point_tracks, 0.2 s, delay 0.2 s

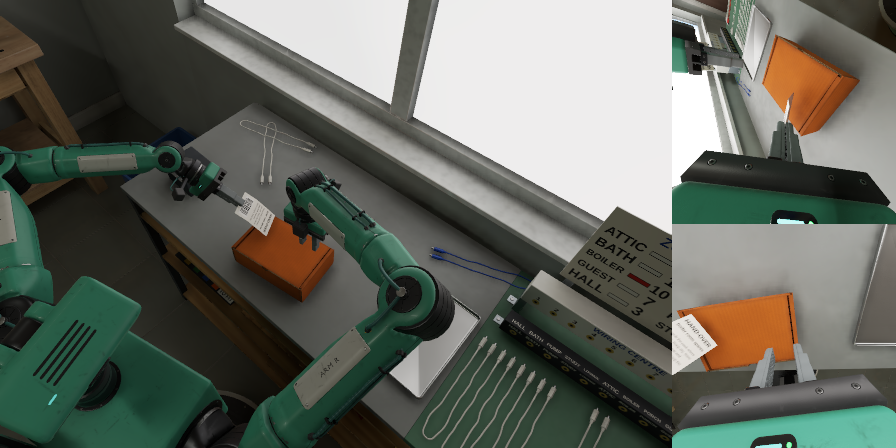R -68 46 1092, -3 60 80, 86 43 -29, 28. L -263 -59 1167, 76 53 38, -60 34 72, 0. Base. Camera 1888, 4 -59 -80
0: (307.2, 211.8, 0.996)
1: (300.4, 237.1, 1.099)
2: (316.3, 245.5, 1.085)
10: (198.7, 175.7, 1.121)
11: (236.1, 202.5, 1.174)
12: (239.4, 199.7, 1.160)
base: (0.000, 0.000, 0.000)

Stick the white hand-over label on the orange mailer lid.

0: (307.4, 211.7, 0.996)
1: (300.5, 237.0, 1.099)
2: (316.4, 245.3, 1.085)
10: (219.3, 186.7, 1.137)
11: (255.2, 215.8, 1.160)
12: (257.2, 212.9, 1.143)
